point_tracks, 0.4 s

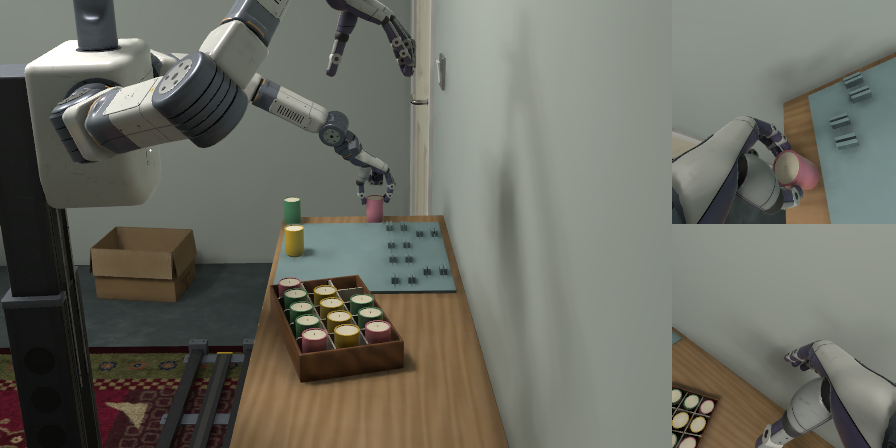R 52 -246 1355, 2 94 34, 100 -4 5, 96, tips 15 -12 123, 21 106 124, 4 106 125, -13 107 122, -28 104 102. L 103 -68 2270, 2 94 34, -95 13 -29, 46, tips 15 -16 124, 24 -76 125, 6 -76 125, -10 -40 66, -21 -39 59. Base. Camera 786, -2 -94 -34
0: (367.3, -11.7, 1.313)
1: (331.2, 68.1, 1.352)
2: (404.5, 65.8, 1.357)
3: (0.015, -0.012, 0.123)
4: (0.021, 0.106, 0.124)
5: (0.004, 0.106, 0.125)
6: (-0.013, 0.107, 0.122)
7: (-0.028, 0.104, 0.102)
10: (373.8, 153.3, 2.229)
11: (362.4, 198.7, 2.260)
12: (385.6, 195.8, 2.279)
13: (0.015, -0.016, 0.124)
14: (0.024, -0.076, 0.125)
15: (0.006, -0.076, 0.125)
16: (-0.010, -0.040, 0.066)
17: (-0.021, -0.039, 0.059)
base: (0.000, 0.000, 0.000)

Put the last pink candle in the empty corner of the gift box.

0: (367.1, -11.7, 1.313)
1: (331.0, 68.1, 1.352)
2: (404.4, 65.8, 1.357)
10: (373.6, 153.6, 2.229)
11: (365.7, 198.6, 2.264)
12: (382.3, 196.4, 2.277)
13: (0.015, -0.018, 0.124)
14: (0.024, -0.073, 0.125)
15: (0.006, -0.073, 0.126)
